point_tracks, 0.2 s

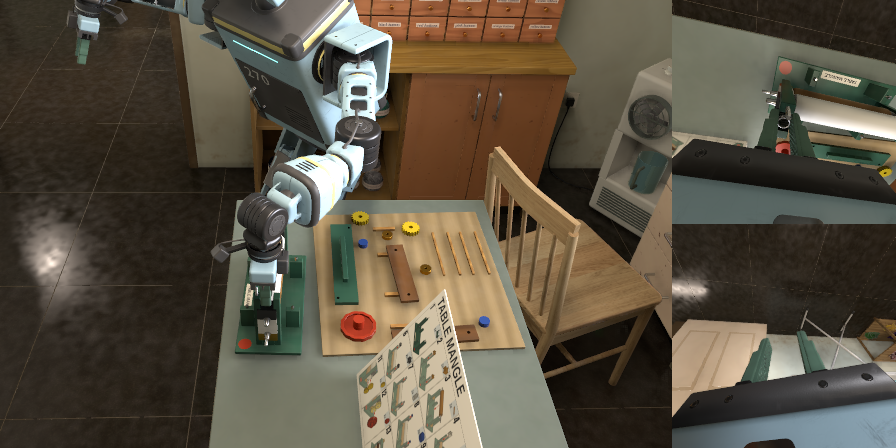R -688 -454 1755, -35 78 51, 38 62 -68, 37. L -140 144 1311, -4 76 65, 0 -65 76, 16. Base. Camera 1128, 4 -76 -65
0: (86.6, 12.3, 1.693)
1: (78.6, 50.0, 1.774)
2: (81.1, 59.3, 1.735)
10: (263.5, 251.3, 1.232)
11: (266.2, 288.0, 1.324)
12: (264.7, 301.2, 1.297)
base: (0.000, 0.000, 0.000)

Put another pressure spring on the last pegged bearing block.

10: (264.0, 253.1, 1.236)
11: (266.3, 292.6, 1.322)
12: (265.5, 299.9, 1.307)
